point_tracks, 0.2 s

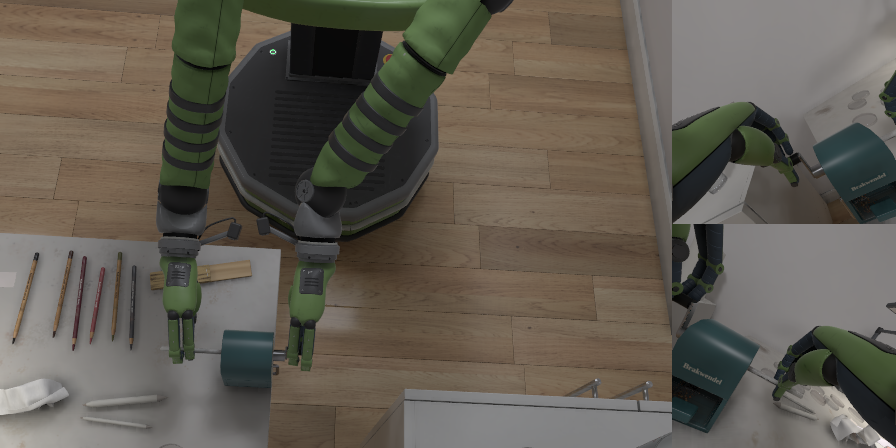R -241 198 1184, -7 85 52, 0 52 -85, 5, tips 15 33 146, 23 53 144, 6 54 144. L -55 194 1152, -8 77 63, 0 -63 78, 26, tips 15 -20 147, 23 -61 144, 6 -61 144. Camera 2015, 7 -40 -91
0: (182.8, 286.0, 1.121)
1: (187.0, 341.0, 1.194)
2: (184.4, 351.3, 1.173)
3: (0.015, 0.033, 0.146)
4: (0.023, 0.053, 0.144)
5: (0.006, 0.054, 0.144)
10: (303.8, 291.9, 1.076)
11: (300.5, 335.6, 1.170)
12: (299.5, 357.8, 1.134)
13: (0.015, -0.020, 0.147)
14: (0.023, -0.061, 0.144)
15: (0.006, -0.061, 0.144)

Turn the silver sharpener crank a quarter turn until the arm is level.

0: (184.2, 286.1, 1.121)
1: (188.2, 342.3, 1.192)
2: (186.1, 350.5, 1.175)
3: (0.016, 0.040, 0.146)
4: (0.022, 0.049, 0.142)
5: (0.006, 0.050, 0.142)
10: (304.1, 291.9, 1.077)
11: (300.8, 335.5, 1.170)
12: (299.7, 358.0, 1.134)
